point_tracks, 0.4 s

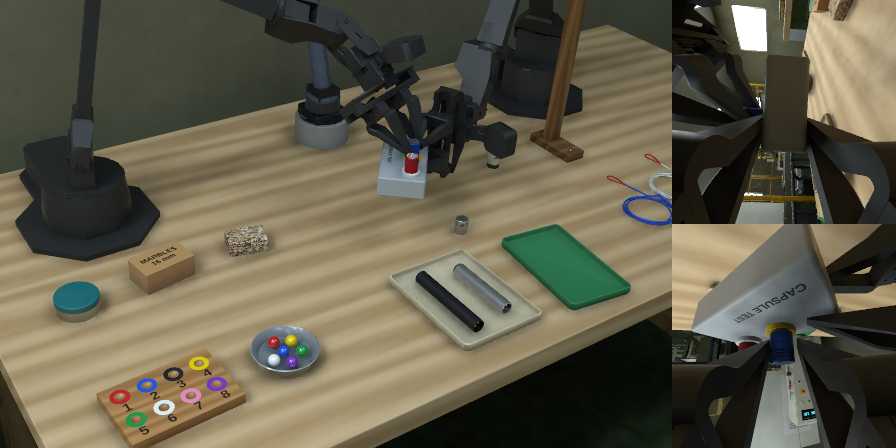R 116 -118 1375, 56 83 2, 62 -44 65, 24. L 127 -103 1424, -50 48 -72, -3 82 58, 32. Camera 1597, 4 -83 -55
0: (367.7, 77.0, 1.373)
1: (404.2, 149.7, 1.361)
2: (420.9, 138.5, 1.390)
10: (449.3, 124.2, 1.510)
11: (415.8, 170.1, 1.438)
12: (418.6, 141.4, 1.409)

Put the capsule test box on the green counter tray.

0: (367.9, 77.5, 1.371)
1: (406.0, 149.3, 1.363)
2: (419.4, 140.3, 1.385)
10: (449.8, 124.4, 1.509)
11: (415.7, 176.3, 1.444)
12: (419.9, 135.3, 1.402)
